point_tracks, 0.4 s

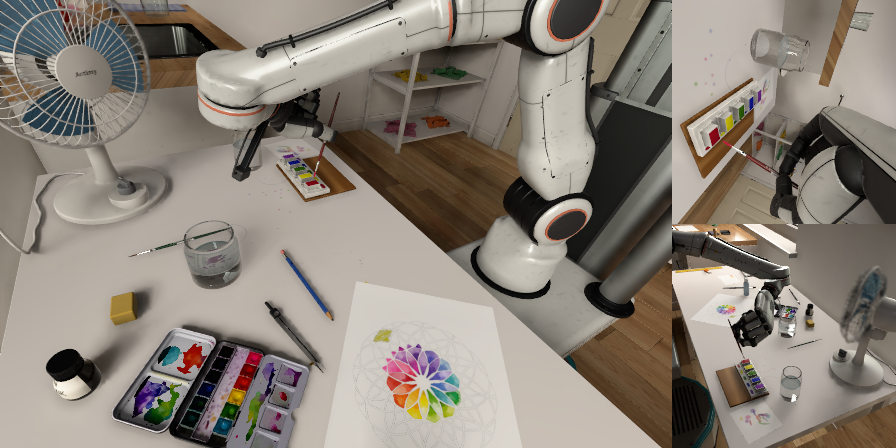R -15 -190 693, 76 13 64, -50 -51 70, 0, tips 24 56 155, 27 77 156, 9 64 89, -15 61 80, -31 57 74. Base. Camera 436, 7 -77 -63
0: (278.4, 112.6, 0.616)
1: (330.4, 133.8, 0.686)
2: (325.8, 130.7, 0.700)
3: (0.024, 0.056, 0.155)
4: (0.027, 0.077, 0.156)
5: (0.009, 0.064, 0.089)
6: (-0.015, 0.061, 0.080)
7: (-0.031, 0.057, 0.074)
base: (0.000, 0.000, 0.000)

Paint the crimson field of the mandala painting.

0: (282.9, 106.4, 0.579)
1: (335.8, 131.5, 0.652)
2: (330.6, 128.3, 0.666)
3: (0.026, 0.061, 0.152)
4: (0.028, 0.072, 0.153)
6: (-0.014, 0.061, 0.080)
7: (-0.031, 0.056, 0.075)
